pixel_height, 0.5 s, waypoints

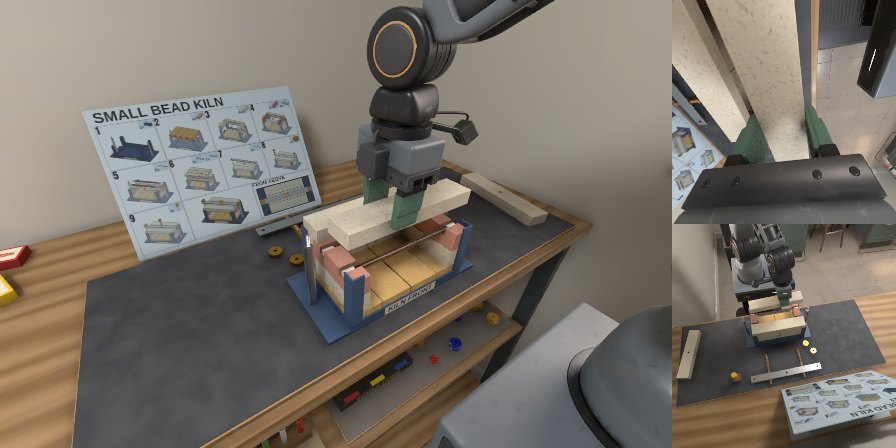R 70 219 353, -4 100 -2, 55 0 -84, 47. Base. Camera 410, -1 57 82, 100 1 0

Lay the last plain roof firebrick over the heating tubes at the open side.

R390224161500503499486 B500500500
